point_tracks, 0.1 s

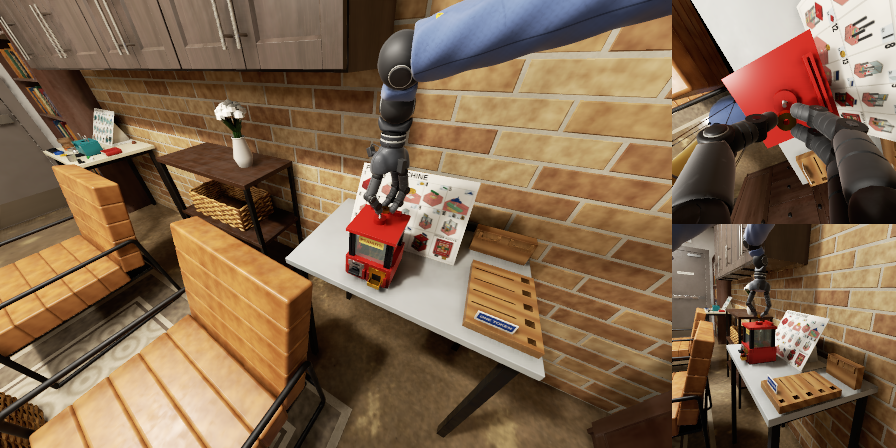R 141 -52 654, 2 81 59, 86 -31 40, 16, tips 0 -19 176, 15 17 177, -15 20 178. Base. Head 4 37. Camera 587, -2 -80 -60
0: (388.3, 166.0, 0.583)
1: (378.5, 207.0, 0.647)
2: (387.9, 203.6, 0.661)
3: (0.000, -0.019, 0.176)
4: (0.015, 0.017, 0.177)
5: (-0.015, 0.020, 0.178)
base: (0.000, 0.000, 0.000)
head: (0.071, 0.648)

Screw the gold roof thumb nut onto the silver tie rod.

0: (386.4, 166.1, 0.587)
1: (379.4, 206.2, 0.654)
2: (384.8, 204.2, 0.662)
3: (0.000, -0.013, 0.173)
4: (0.015, 0.012, 0.175)
5: (-0.015, 0.013, 0.175)
